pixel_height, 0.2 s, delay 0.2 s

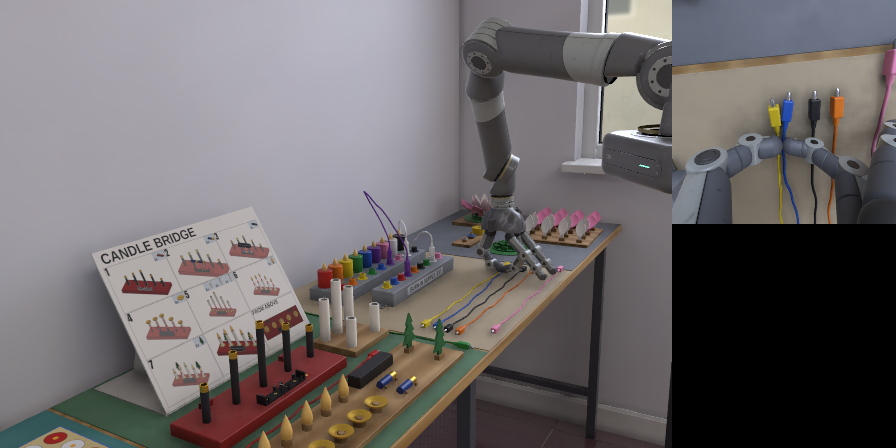R 428 564 1751, 4 100 -3, 74 -5 -67, 0, tips 0 -14 158, 30 124 158, 0 9 160, -30 125 157. Base. Camera 570, -1 23 97, 100 4 0

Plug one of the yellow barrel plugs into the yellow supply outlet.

R502267015494500495500t500502499i500500499m500496498r500498501 B500500500
